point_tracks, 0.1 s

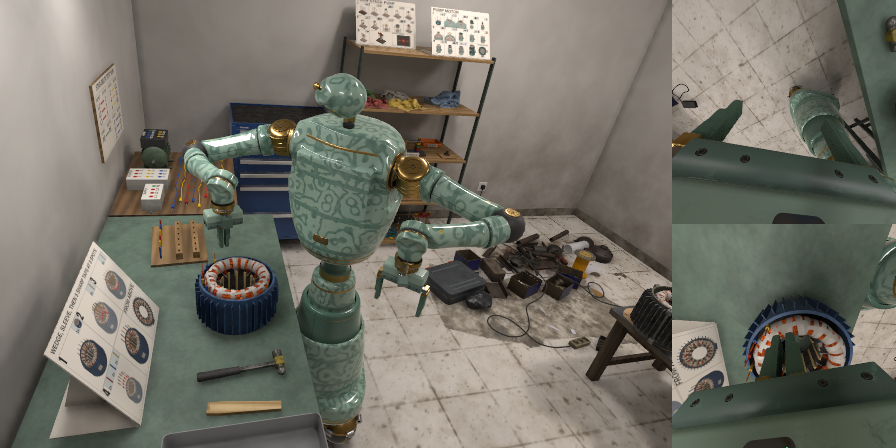R -360 60 1368, -12 86 50, 85 -18 49, 7. L 168 213 1156, -11 86 50, -86 -33 38, 110. Base. Camera 1772, 11 -86 -49
0: (222.1, 209.2, 1.307)
1: (218.7, 242.6, 1.361)
2: (226.8, 241.0, 1.374)
10: (405.6, 265.7, 1.096)
11: (375.3, 292.2, 1.180)
12: (419.4, 311.4, 1.132)
base: (0.000, 0.000, 0.000)

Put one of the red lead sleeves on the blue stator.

0: (215.7, 207.3, 1.316)
1: (212.4, 239.7, 1.374)
2: (221.4, 239.6, 1.380)
10: (405.5, 265.7, 1.096)
11: (375.3, 292.1, 1.180)
12: (419.4, 311.3, 1.131)
